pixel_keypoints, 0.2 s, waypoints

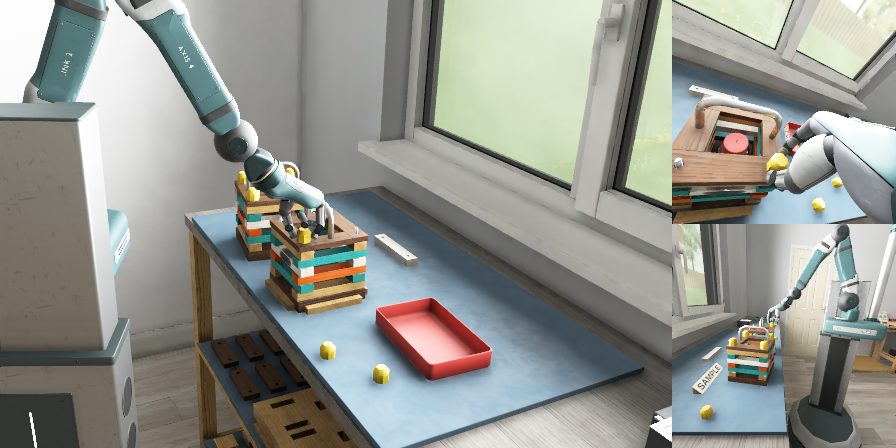R -61 16 1359, 0 80 59, 100 3 -4, 14, tips 15 26 125, 15 66 126, 7 44 74. Base. Camera 714, 3 -92 -38

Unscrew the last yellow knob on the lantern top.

R467421525463511498472510504t501518495i502486495m500500497 B500500500
